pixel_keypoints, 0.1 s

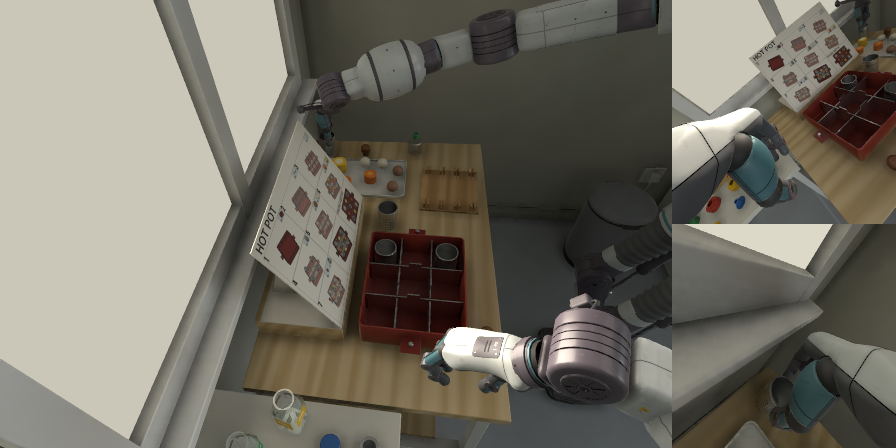R -32 -301 1421, 9 67 74, -19 -72 67, 32, tips 21 22 153, 22 93 155, 9 55 92. L 218 255 709, 9 66 74, 91 26 -34, 44, tips 21 -26 153, 30 -90 155, 6 -90 154. Base. Camera 928, -9 -66 -74

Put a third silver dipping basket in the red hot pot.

R486318499491369503488361495t502515498i502486498m500499496 L639677500646735501611716499t500500500i500500500m500500500 B500500500
